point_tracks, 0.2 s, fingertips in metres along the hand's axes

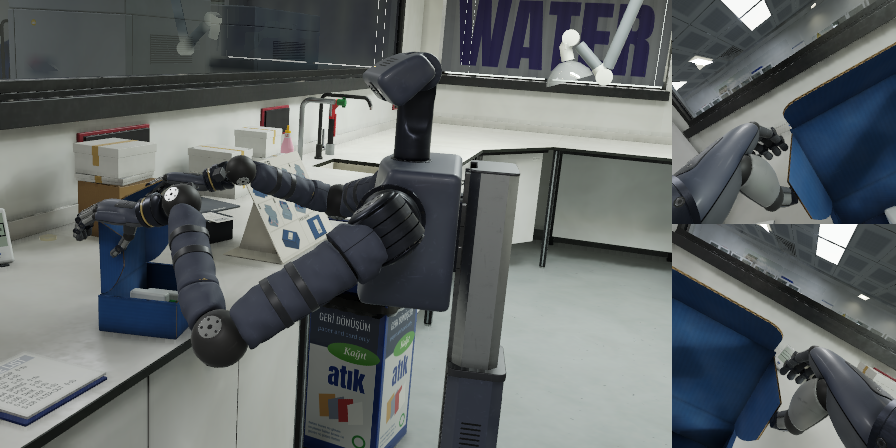R -427 -32 1821, -58 81 9, -81 -59 1, 53, tips 14 13 124, 21 80 126, 4 81 125, -12 81 121, -27 83 109. L -475 35 1530, -52 72 45, 81 58 2, 52, tips 14 -13 124, 21 -80 125, 4 -81 126, -12 -81 122, -27 -83 109. Base. Camera 622, 6 -97 -23
0: (185.8, 169.2, 1.811)
1: (169.9, 218.6, 1.821)
2: (145.5, 200.9, 1.822)
3 thumb: (0.014, 0.013, 0.124)
4 index: (0.021, 0.080, 0.126)
5 middle: (0.004, 0.081, 0.125)
6 ring: (-0.012, 0.081, 0.121)
7 little: (-0.027, 0.083, 0.109)
10: (124.0, 196.4, 1.476)
11: (115.1, 250.6, 1.531)
12: (85.8, 229.9, 1.530)
13 thumb: (0.014, -0.013, 0.124)
14 index: (0.021, -0.080, 0.125)
15 middle: (0.004, -0.081, 0.126)
16 ring: (-0.012, -0.081, 0.122)
17 little: (-0.027, -0.083, 0.109)
base: (0.000, 0.000, 0.000)

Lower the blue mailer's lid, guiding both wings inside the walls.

0: (177.4, 167.8, 1.810)
1: (167.4, 218.4, 1.810)
2: (144.5, 207.6, 1.809)
3 thumb: (0.016, 0.024, 0.123)
4 index: (0.021, 0.074, 0.125)
5 middle: (0.004, 0.078, 0.124)
6 ring: (-0.012, 0.080, 0.121)
7 little: (-0.027, 0.081, 0.109)
10: (115.0, 194.2, 1.482)
11: (118.1, 248.9, 1.541)
12: (89.5, 233.2, 1.549)
13 thumb: (0.015, -0.013, 0.124)
14 index: (0.021, -0.079, 0.125)
15 middle: (0.004, -0.079, 0.125)
16 ring: (-0.012, -0.080, 0.122)
17 little: (-0.027, -0.081, 0.109)
